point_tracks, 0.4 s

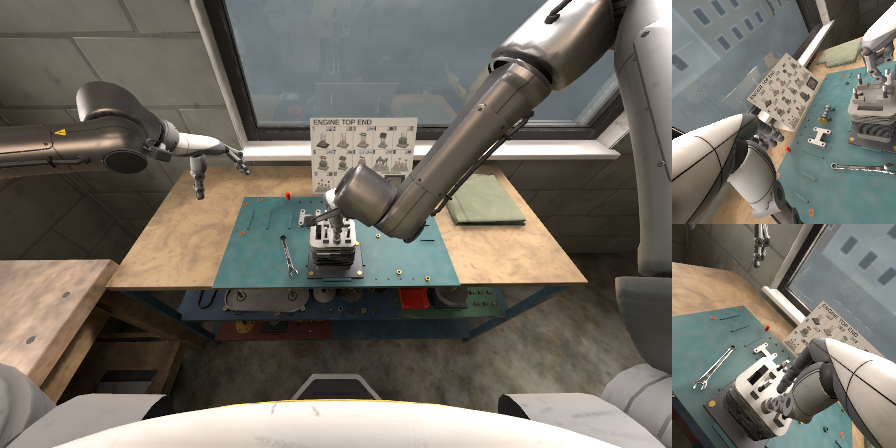R -2 8 571, 0 64 76, -26 -74 62, 0, tips 16 38 135, 18 60 135, 7 47 70, -11 45 62. L -285 -106 572, 0 64 77, -58 62 -52, 104, tips 8 13 132, 25 -115 134, 7 -115 134, -11 -116 130. Base. Head 0 50. Camera 669, 0 -64 -77
0: (333.9, 190.8, 0.479)
1: (335.3, 229.3, 0.565)
2: (333.3, 223.4, 0.577)
3: (0.016, 0.038, 0.135)
4: (0.018, 0.060, 0.135)
5: (0.007, 0.047, 0.070)
6: (-0.011, 0.045, 0.062)
10: (201.8, 137.5, 0.480)
11: (201.7, 195.0, 0.539)
12: (242.6, 169.4, 0.604)
13: (0.008, 0.013, 0.132)
14: (0.025, -0.115, 0.134)
15: (0.007, -0.115, 0.134)
16: (-0.011, -0.116, 0.130)
base: (0.000, 0.000, 0.000)
head: (-0.001, 0.873)

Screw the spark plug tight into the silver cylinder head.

0: (336.2, 190.8, 0.480)
1: (340.5, 227.3, 0.569)
2: (331.3, 224.7, 0.575)
3: (0.016, 0.034, 0.135)
4: (0.018, 0.065, 0.135)
10: (203.6, 137.1, 0.480)
11: (203.1, 194.6, 0.539)
12: (243.9, 169.1, 0.604)
